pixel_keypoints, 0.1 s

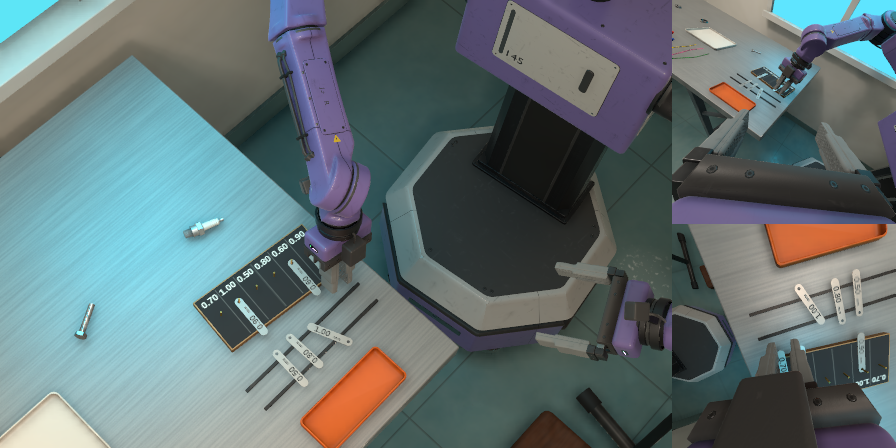R 1 84 1741, -2 66 75, -75 49 -45, 20. L 304 111 1546, -86 -14 48, 31 -90 29, 94. Camera 1654, 5 -42 -90

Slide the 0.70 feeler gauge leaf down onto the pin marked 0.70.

R502498503513564502494583503 L803642500
